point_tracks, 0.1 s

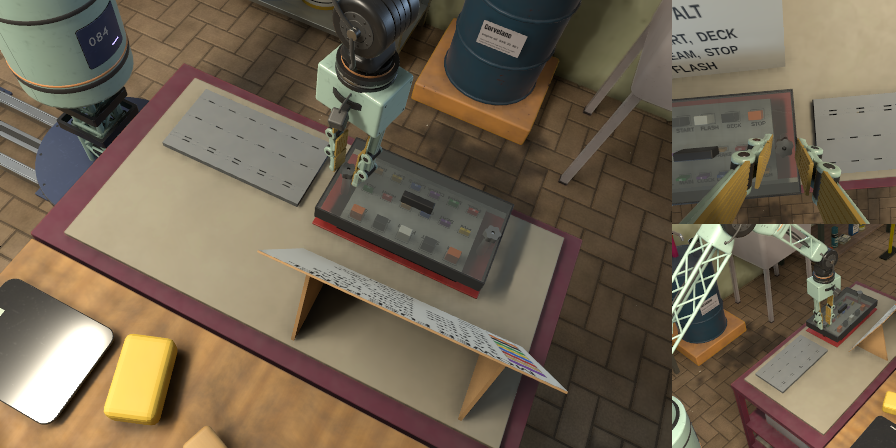R 24 -106 1019, -8 49 87, -78 -57 25, 39. Base. Camera 1800, 8 -49 -87
0: (355.9, 121.6, 0.915)
1: (361.3, 173.4, 1.012)
2: (335.7, 155.5, 1.027)
base: (0.000, 0.000, 0.000)

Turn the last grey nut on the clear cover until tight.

0: (355.9, 121.6, 0.915)
1: (364.0, 169.1, 1.017)
2: (332.8, 159.8, 1.022)
